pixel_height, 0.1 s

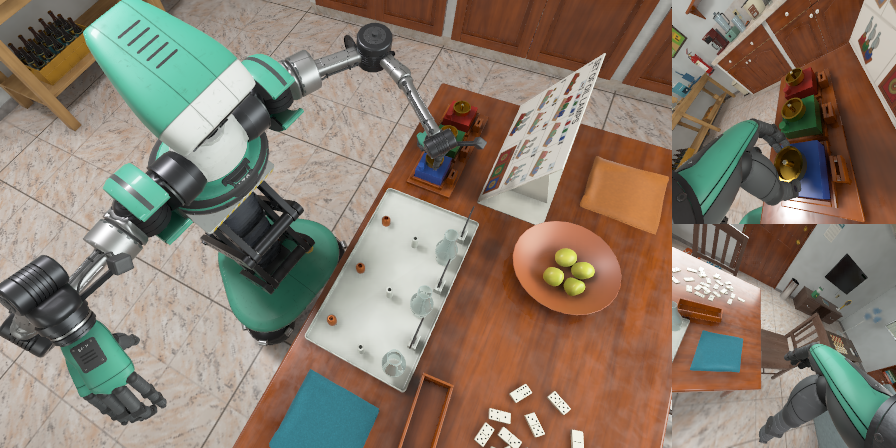R -378 657 97, -1 100 0, 53 1 -85, 96, tips 15 -12 123, 21 106 124, 4 106 125, -13 107 122, -28 104 102. L 192 999 741, 0 100 1, -5 1 -100, 49, tips 16 -14 124, 24 -78 125, 7 -78 125, -10 -41 65, -22 -39 59. Base. Camera 1092, -9 88 47, 99 10 0

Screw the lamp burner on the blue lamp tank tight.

R144370435t500500500i500500500r500500500 L434156092500544500484t500487498i499505500m500505499r500500497l501500498 B500500500
